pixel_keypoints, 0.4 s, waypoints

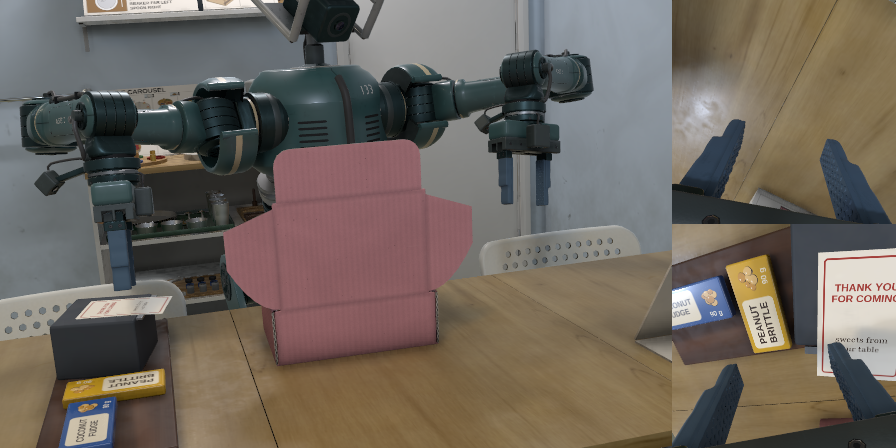R -269 70 974, 11 99 1, -19 1 98, 67. L 307 -43 1245, 0 100 -4, 91 2 42, 60. Base. Camera 398, -6 -98 -21

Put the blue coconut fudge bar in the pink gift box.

R260457450251609439294598451 L686350500 B500500500
